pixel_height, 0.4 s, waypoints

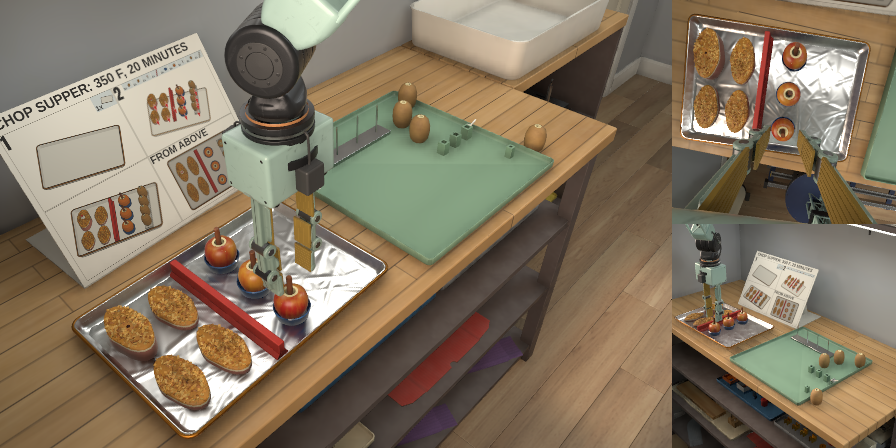R -75 621 634, -1 100 0, 65 0 76, 54. Camera 728, -1 65 76, 100 1 0

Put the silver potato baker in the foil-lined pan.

R299219135500472499500
